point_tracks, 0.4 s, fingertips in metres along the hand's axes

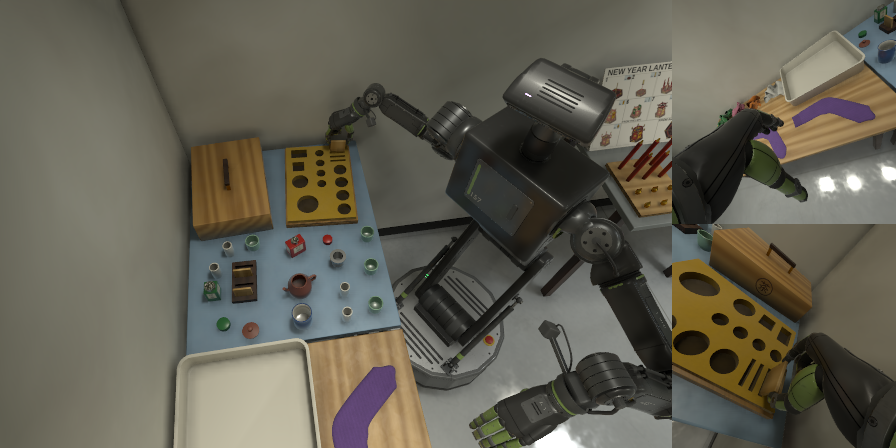R 7 -300 1563, -9 56 82, -99 2 -11, 33, tips 15 13 124, 14 77 125, 6 45 62, -10 43 56, -22 42 51. L 319 367 825, 1 55 84, 94 -30 18, 96, tips 15 12 123, 21 -106 124, 4 -106 125, -13 -107 122, -28 -104 102. Base. Camera 1236, 0 -54 -84
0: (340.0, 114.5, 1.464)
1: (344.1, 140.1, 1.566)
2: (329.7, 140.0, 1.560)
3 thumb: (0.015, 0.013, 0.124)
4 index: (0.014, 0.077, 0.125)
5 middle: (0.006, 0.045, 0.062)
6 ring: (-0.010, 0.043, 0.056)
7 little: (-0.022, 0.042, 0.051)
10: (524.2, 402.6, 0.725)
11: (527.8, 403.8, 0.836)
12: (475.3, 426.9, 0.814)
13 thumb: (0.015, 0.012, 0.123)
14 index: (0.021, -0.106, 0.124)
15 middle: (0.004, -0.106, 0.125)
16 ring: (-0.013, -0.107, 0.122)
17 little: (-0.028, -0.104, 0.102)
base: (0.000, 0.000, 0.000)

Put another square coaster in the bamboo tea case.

0: (339.3, 114.5, 1.463)
1: (341.6, 140.1, 1.564)
2: (331.3, 140.2, 1.559)
3 thumb: (0.015, 0.030, 0.122)
4 index: (0.016, 0.060, 0.122)
6 ring: (-0.011, 0.043, 0.056)
7 little: (-0.021, 0.042, 0.051)
10: (524.3, 402.9, 0.724)
11: (527.9, 404.0, 0.836)
12: (475.4, 427.1, 0.814)
